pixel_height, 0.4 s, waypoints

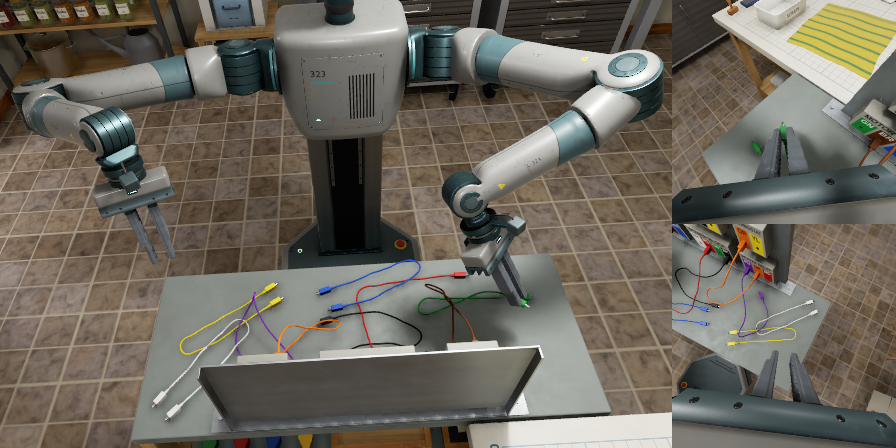R -383 776 588, 12 95 -29, -93 0 -37, 22. L 319 886 535, 46 82 -34, -59 0 -81, 11. Base. Camera 1002, -4 77 64, 100 5 0

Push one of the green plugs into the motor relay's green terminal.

L500303125500549501489 B500500500
